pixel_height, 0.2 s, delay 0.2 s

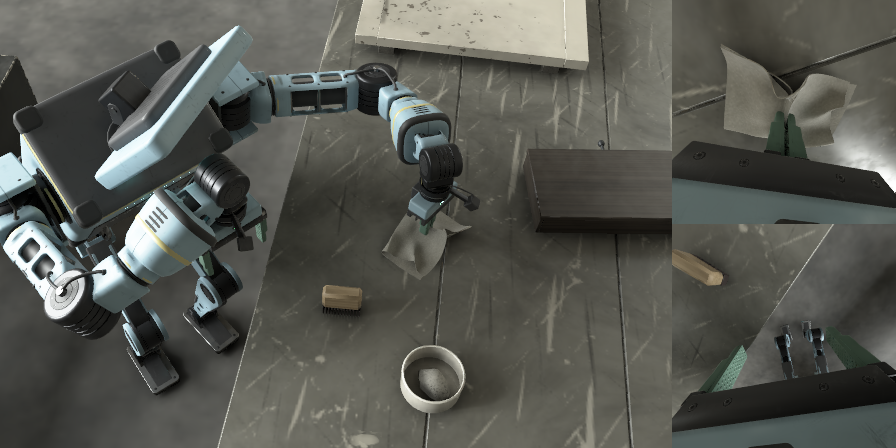R -179 1142 779, 0 100 0, -77 0 -63, 110. L 212 1306 958, -3 100 -4, -65 -5 -76, 2. Camera 1347, 1 80 59, 100 -1 0

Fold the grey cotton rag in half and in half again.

R234250204 L426222057498500503498
